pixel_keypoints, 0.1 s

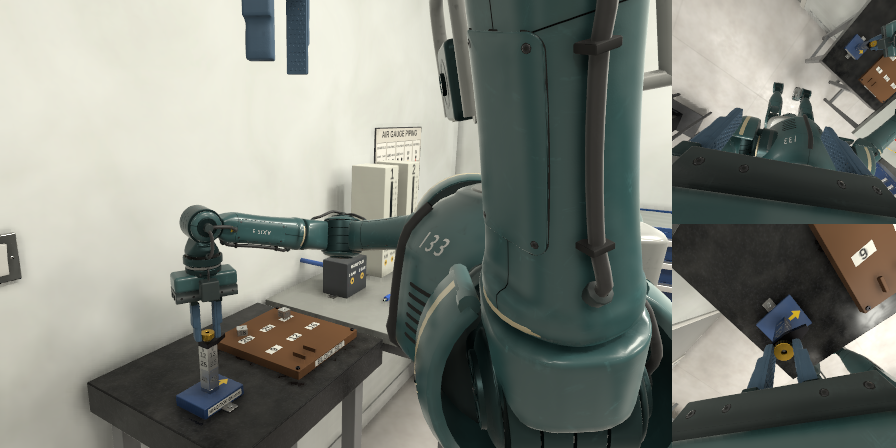R -242 203 877, -1 98 22, 87 -10 48, 25. L -47 -147 404, -1 97 23, 15 -22 96, 110. Base. Camera 1389, 1 -97 -22

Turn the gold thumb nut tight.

R368569499366659512377659488 B500500500
